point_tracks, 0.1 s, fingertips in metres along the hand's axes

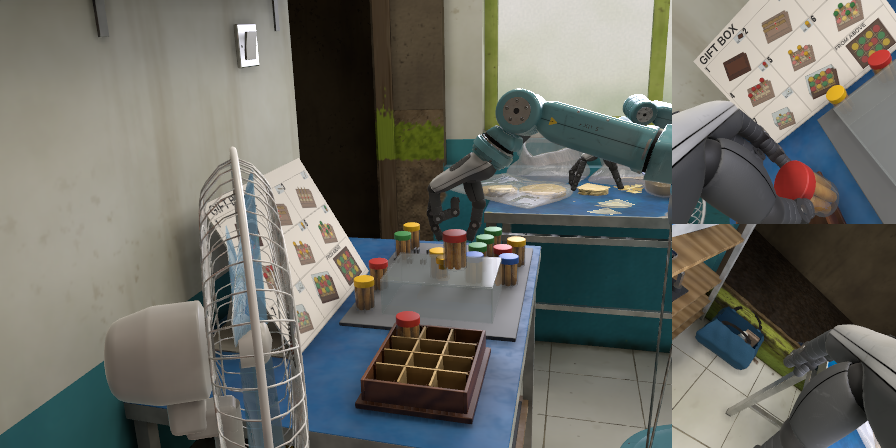R 706 -104 1760, 11 96 25, -90 -1 43, 96, tips 15 -12 123, 21 106 124, 4 106 125. L 194 14 1071, 6 96 28, 97 1 -25, 21, tips 15 -22 124, 15 -70 125, 7 -45 63. Base. Camera 1300, -6 -96 -28
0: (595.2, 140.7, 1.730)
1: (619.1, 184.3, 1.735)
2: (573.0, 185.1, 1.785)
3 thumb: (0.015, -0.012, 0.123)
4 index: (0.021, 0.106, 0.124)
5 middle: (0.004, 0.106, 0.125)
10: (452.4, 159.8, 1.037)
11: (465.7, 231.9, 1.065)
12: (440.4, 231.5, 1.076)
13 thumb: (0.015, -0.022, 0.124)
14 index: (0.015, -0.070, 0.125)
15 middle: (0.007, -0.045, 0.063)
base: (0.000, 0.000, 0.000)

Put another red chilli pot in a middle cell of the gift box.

10: (439.4, 171.3, 0.993)
11: (449.1, 246.0, 1.024)
12: (432.5, 246.1, 1.028)
13 thumb: (0.016, -0.032, 0.122)
14 index: (0.016, -0.060, 0.123)
